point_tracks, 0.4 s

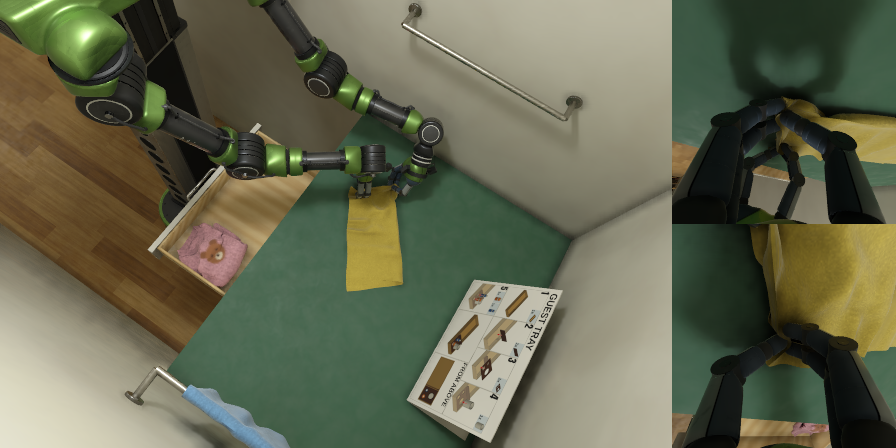R 80 -106 1486, -5 58 81, 15 81 -57, 0, tips 0 -5 141, 12 7 144, -12 7 144. L 190 -122 1494, -43 36 83, 14 93 -34, 0, tips 0 4 141, 12 -7 145, -12 -7 144. Base. Camera 2170, 9 -33 -94
0: (363.3, 165.1, 1.388)
1: (359.2, 188.0, 1.492)
2: (360.3, 192.7, 1.480)
3: (0.000, -0.005, 0.141)
4: (0.012, 0.007, 0.144)
5: (-0.012, 0.007, 0.144)
10: (414.4, 168.6, 1.395)
11: (393.8, 188.3, 1.491)
12: (392.6, 182.8, 1.498)
13: (0.000, 0.004, 0.141)
14: (0.012, -0.007, 0.145)
15: (-0.012, -0.007, 0.144)
base: (0.000, 0.000, 0.000)

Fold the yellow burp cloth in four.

0: (363.1, 163.5, 1.371)
1: (359.7, 186.8, 1.475)
2: (360.8, 191.6, 1.463)
3: (0.000, 0.010, 0.133)
4: (0.012, -0.006, 0.138)
5: (-0.012, -0.006, 0.138)
10: (414.4, 166.0, 1.379)
11: (394.7, 187.1, 1.475)
12: (393.6, 181.6, 1.482)
13: (0.000, -0.010, 0.133)
14: (0.012, 0.006, 0.138)
15: (-0.012, 0.006, 0.138)
